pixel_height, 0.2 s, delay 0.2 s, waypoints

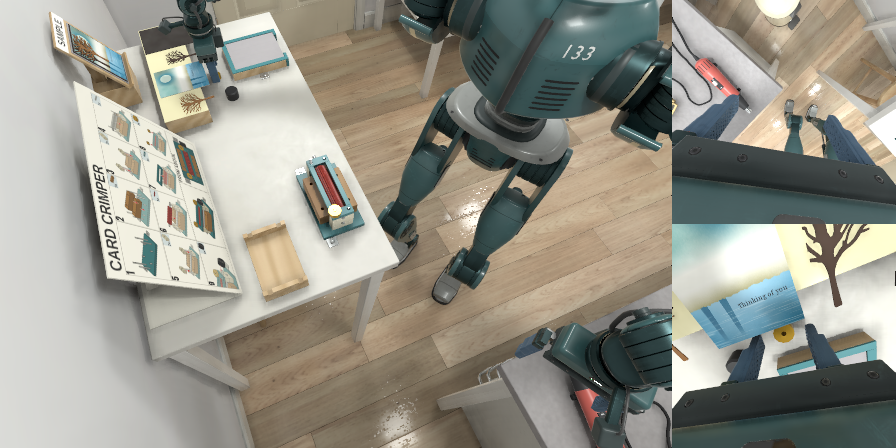R -322 801 876, 0 100 0, -25 0 97, 53. L 334 630 74, 0 100 0, -79 0 61, 110. Base. Camera 832, 1 89 46, 100 -1 0

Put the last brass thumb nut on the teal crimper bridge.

R214073017501499501500 L560375203500500500500 B500501500
